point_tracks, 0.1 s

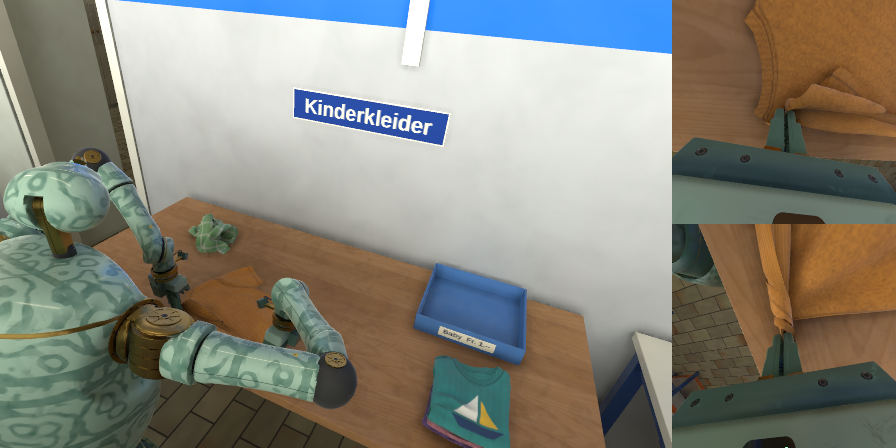R -154 358 1011, -21 89 40, 40 -29 87, 2. L -478 251 1149, 3 86 50, 88 21 -42, 3. Base. Camera 1665, 6 -86 -51
0: (283.9, 322.5, 0.964)
1: (274.5, 360.9, 1.002)
2: (279.1, 355.9, 1.021)
10: (165.5, 274.9, 1.089)
11: (178.4, 307.8, 1.145)
12: (173.1, 305.5, 1.154)
base: (0.000, 0.000, 0.000)

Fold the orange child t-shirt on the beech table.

0: (283.7, 322.3, 0.961)
1: (271.4, 364.4, 0.987)
2: (282.9, 351.2, 1.035)
10: (165.5, 274.9, 1.089)
11: (178.1, 307.7, 1.145)
12: (173.4, 305.6, 1.154)
